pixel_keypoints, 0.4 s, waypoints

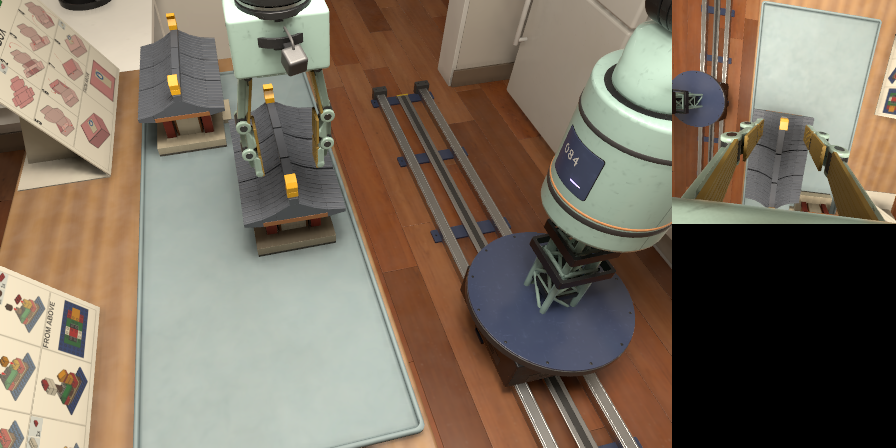R -73 -107 768, 0 65 76, -97 17 -15, 80. Camera 771, 0 -65 -76

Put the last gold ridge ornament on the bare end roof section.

R440231427482339437413354436
